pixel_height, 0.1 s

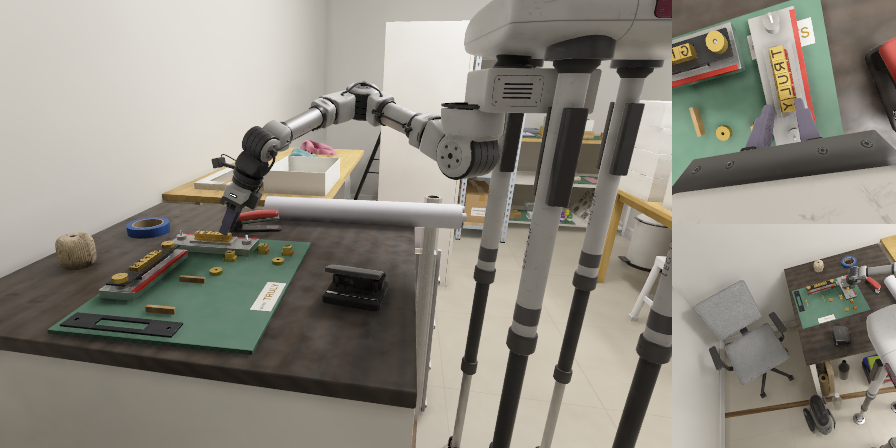R -261 332 918, -42 91 7, 15 0 99, 29. Base. Camera 404, 0 33 94, 100 -1 0

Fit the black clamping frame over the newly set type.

R222227076500500500524 B500500500
